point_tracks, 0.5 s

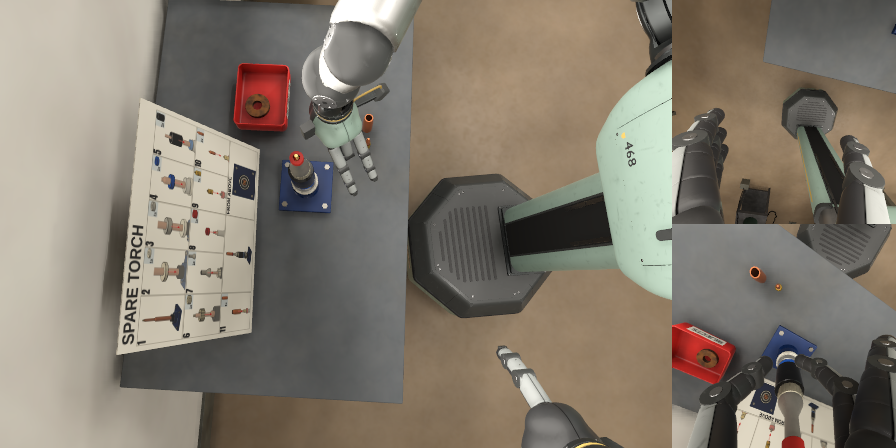R -3 -157 723, 1 13 99, 52 84 -12, 24, tips 0 -22 145, 23 99 133, 0 20 147, -23 102 129. L 235 250 504, 1 14 99, -9 -99 14, 126, tips 0 76 145, 23 -74 147, 0 -74 147, -23 -74 147. Base. Camera 880, 0 -14 -99
0: (332.5, 112.8, 0.604)
1: (327.4, 129.8, 0.725)
2: (339.8, 149.1, 0.720)
3: (0.000, -0.022, 0.145)
4: (0.023, 0.099, 0.133)
5: (0.000, 0.020, 0.147)
6: (-0.023, 0.102, 0.129)
10: (568.3, 456.0, 0.386)
11: (505.5, 356.1, 0.514)
12: (522.4, 473.6, 0.494)
13: (0.000, 0.076, 0.145)
14: (0.023, -0.074, 0.147)
15: (0.000, -0.074, 0.147)
16: (-0.023, -0.074, 0.147)
base: (0.000, 0.000, 0.000)

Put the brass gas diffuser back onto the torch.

0: (356.4, 110.3, 0.657)
1: (344.9, 128.8, 0.778)
2: (362.4, 141.7, 0.774)
3: (0.000, -0.022, 0.146)
4: (0.023, 0.103, 0.128)
5: (0.000, 0.021, 0.147)
10: (568.4, 456.1, 0.386)
11: (505.5, 356.2, 0.515)
12: (522.4, 473.8, 0.494)
